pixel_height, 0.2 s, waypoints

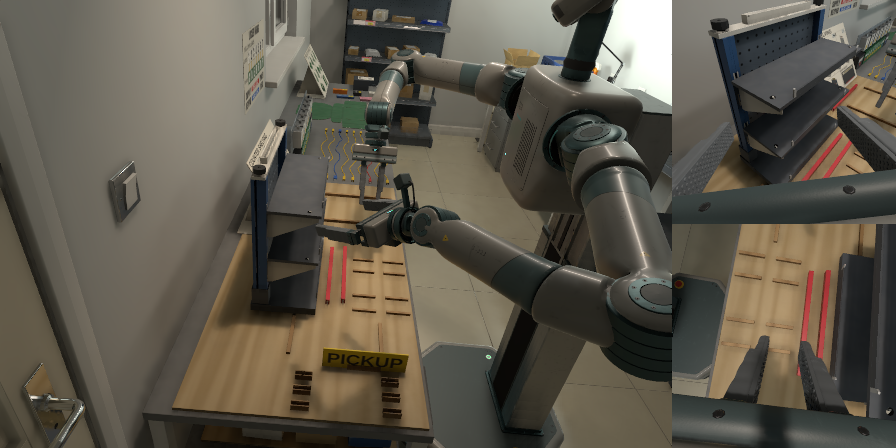R 147 639 1170, -3 90 -44, -100 -2 4, 37. L 58 504 843, -57 39 72, 74 -13 65, 128. Base. Camera 861, 4 53 85, 100 -7 0

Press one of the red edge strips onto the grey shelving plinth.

R353221124463499500497 L344217356500500500500 B500500500
